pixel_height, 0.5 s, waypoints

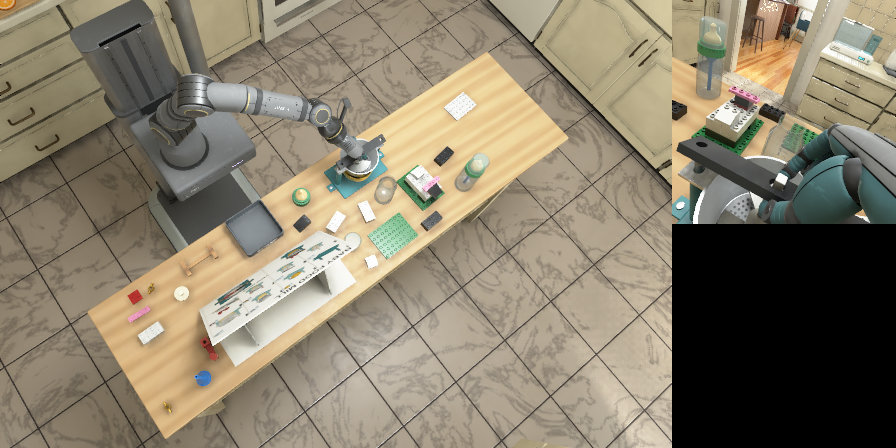R 164 1362 683, 33 91 26, 59 2 -81, 7, tips 12 26 104, 13 55 105, 6 37 53. Base. Camera 1500, 6 95 32, 100 -7 0

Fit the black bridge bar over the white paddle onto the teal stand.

R359151140500500500493t501507498i501491498m500500500 B500500500
